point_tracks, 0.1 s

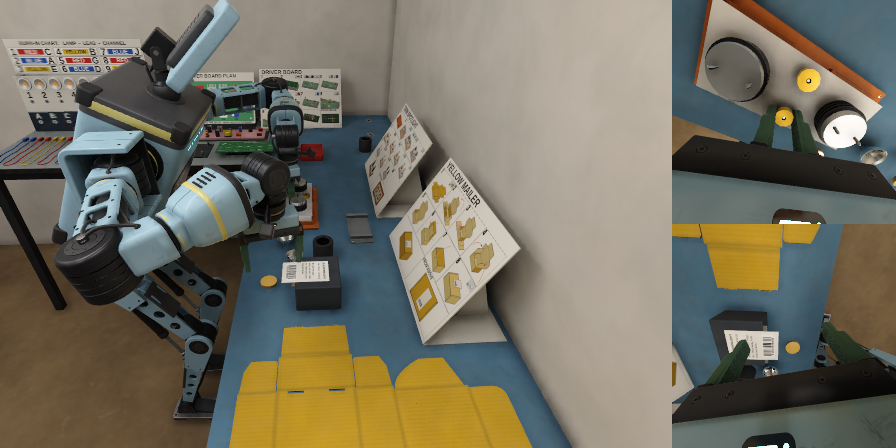R -136 80 847, -2 84 54, -94 16 -29, 102. L -155 -99 1323, -1 84 54, 34 52 -79, 22. Base. Camera 700, 1 -84 -55
0: (268.3, 212.4, 0.782)
1: (299.6, 254.3, 0.865)
2: (244.3, 265.0, 0.830)
10: (287.6, 161.2, 1.258)
11: (291.1, 196.7, 1.306)
12: (288.0, 191.0, 1.340)
base: (0.000, 0.000, 0.000)

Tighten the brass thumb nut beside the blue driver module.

0: (268.2, 212.4, 0.782)
1: (299.5, 254.3, 0.865)
2: (244.1, 265.0, 0.830)
10: (287.3, 160.8, 1.256)
11: (289.3, 194.9, 1.313)
12: (289.7, 192.1, 1.330)
